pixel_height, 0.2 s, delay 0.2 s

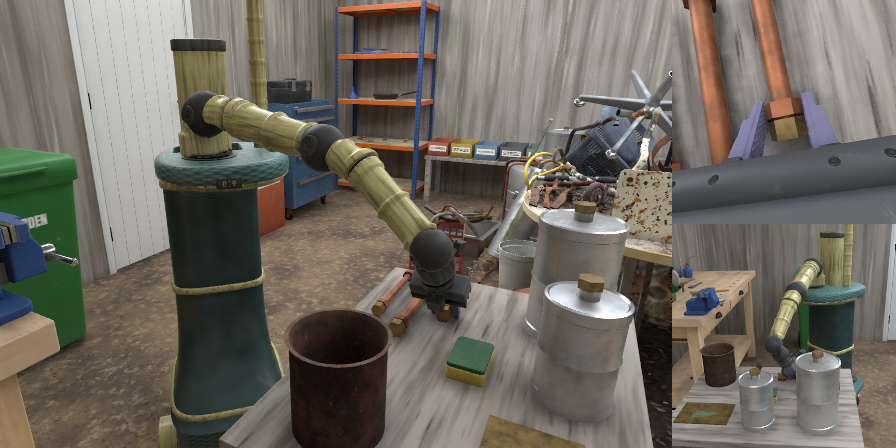R 235 483 874, 29 81 50, 88 -2 -47, 36. Camera 500, 0 31 95, 100 0 0

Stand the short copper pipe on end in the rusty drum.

R445300040500500500464
